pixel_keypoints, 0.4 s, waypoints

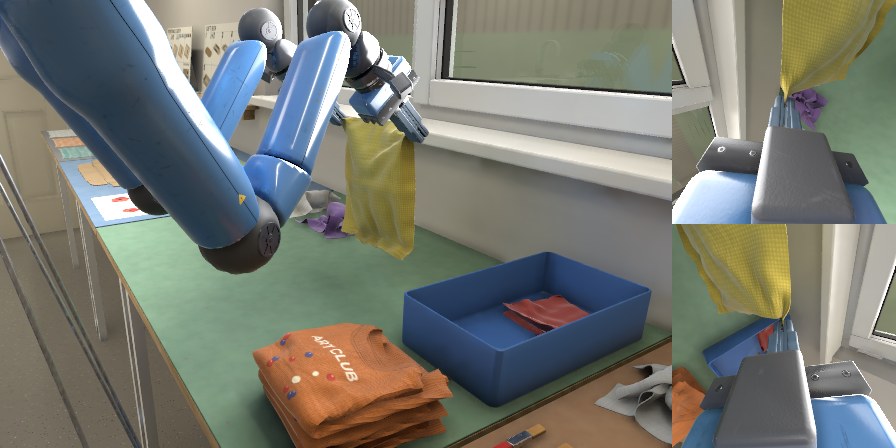R 130 -148 862, 60 55 58, 60 -79 14, 2. L 1 -211 1054, 59 55 59, -60 79 -14, 2. Base. Camera 1209, 0 -95 -32

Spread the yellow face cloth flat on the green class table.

R536297503574381503581368502 L460285503496354503501344502 B500500500
